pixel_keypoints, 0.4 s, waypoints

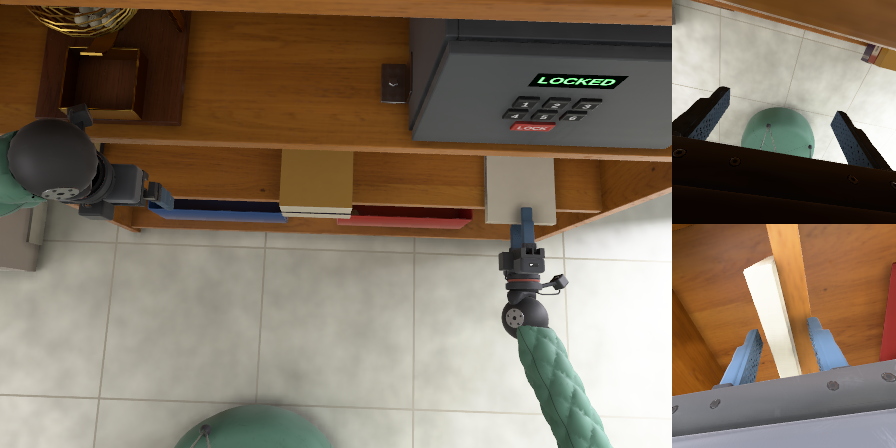R 383 -16 1062, 3 -98 18, 0 18 98, 50. L -314 -35 777, 0 18 98, 100 3 0, 110. Camera 1550, 0 -18 -98

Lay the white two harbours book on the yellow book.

R684574501685485519680489482 L256433500335466500250462500
